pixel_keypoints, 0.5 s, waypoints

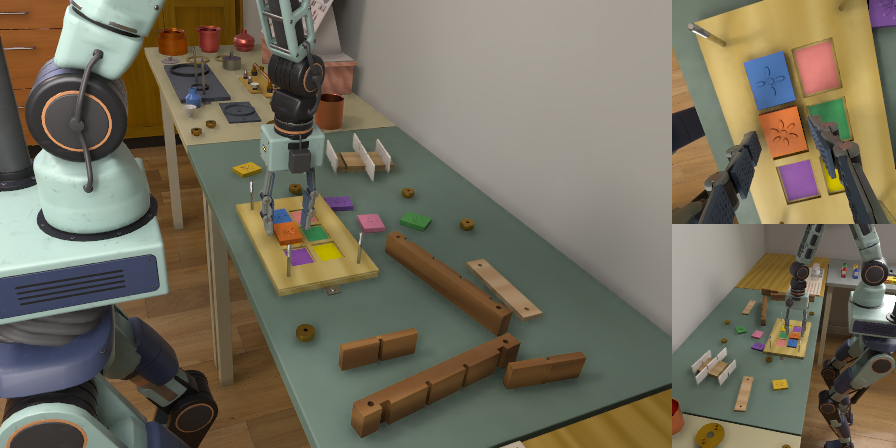R -88 -7 1003, -10 81 58, 92 -14 35, 57. Base. Camera 564, 6 -86 -51

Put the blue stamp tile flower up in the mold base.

R455413505442500512461497498
